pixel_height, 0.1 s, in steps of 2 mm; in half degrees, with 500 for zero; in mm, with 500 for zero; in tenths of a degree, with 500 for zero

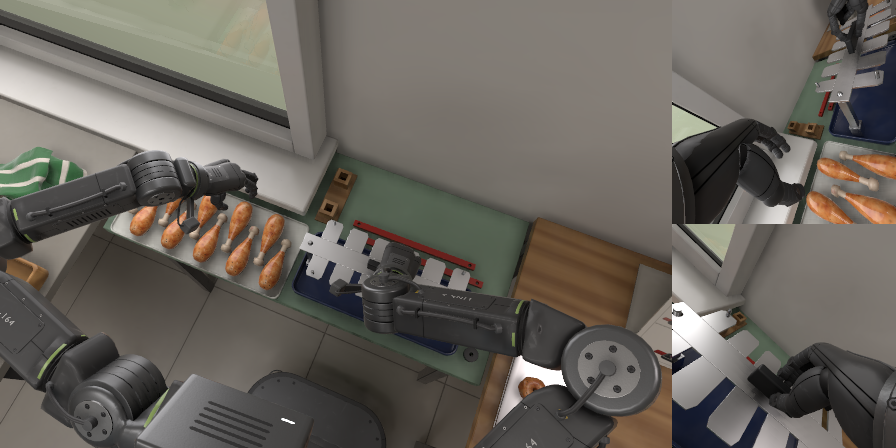R 81 897 249, 0 100 2, 35 -1 94, 8, tips 13 29 105, 20 49 105, 5 49 105, -9 36 47, -18 35 43. L -202 873 383, 0 100 0, -84 0 -54, 42, tips 12 -12 104, 20 -66 106, 5 -67 105, -8 -34 56, -18 -33 51. Base. Camera 1839, -2 93 35, 100 2 0

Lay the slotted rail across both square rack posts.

R387270468500500500492t499512497i499495498m500494497r500500500l500500500 L236198483500500500499t500500500i500501499m500500500r500499500l500500500 B500500500
